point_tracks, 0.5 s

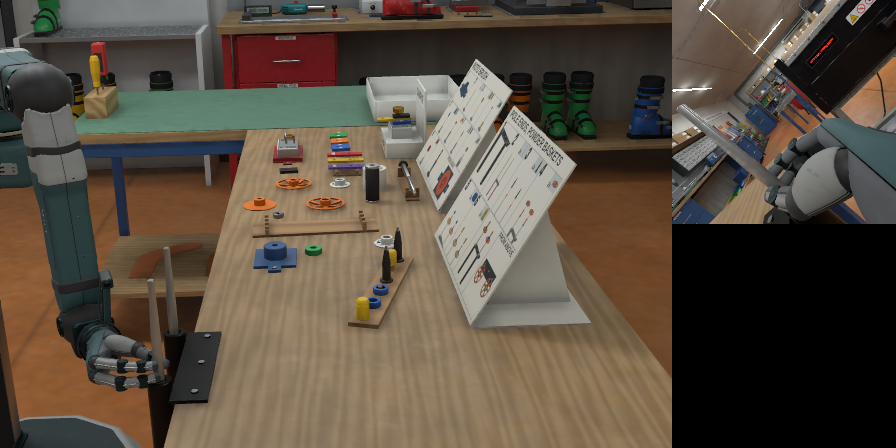R -249 197 1241, 93 9 -36, -37 35 -86, 8, tips 16 36 124, 25 59 125, 7 60 125. Base. Camera 631, -2 -94 -33
0: (82.0, 353.8, 1.285)
1: (159.5, 361.6, 1.253)
2: (148.6, 371.4, 1.229)
3: (0.016, 0.036, 0.124)
4: (0.025, 0.059, 0.125)
5: (0.007, 0.060, 0.125)
base: (0.000, 0.000, 0.000)

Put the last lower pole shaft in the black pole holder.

0: (82.3, 353.5, 1.283)
1: (161.9, 359.6, 1.257)
2: (147.1, 372.8, 1.224)
3: (0.016, 0.030, 0.124)
4: (0.025, 0.065, 0.126)
5: (0.007, 0.066, 0.125)
